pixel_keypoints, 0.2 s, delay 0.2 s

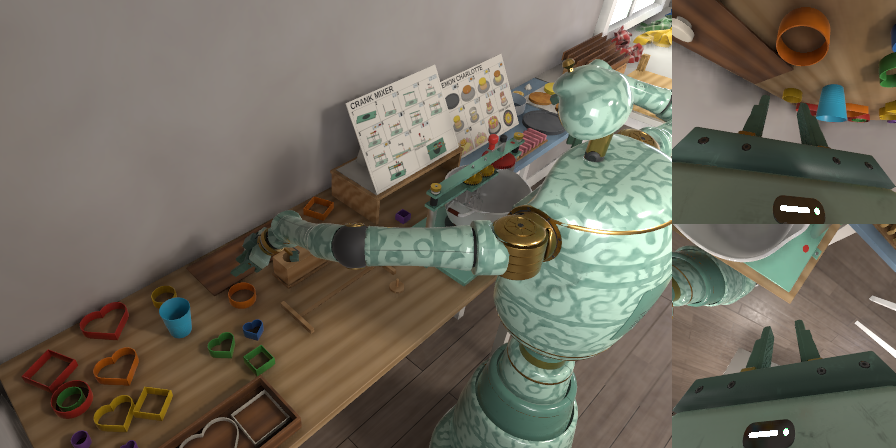R 701 -237 1554, -1 77 64, 5 -63 77, 31. L -262 112 1415, -70 48 53, -13 64 -76, 40. Base. Camera 1943, 0 -76 -65

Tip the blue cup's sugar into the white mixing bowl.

R747324500 L430530500 B510601499
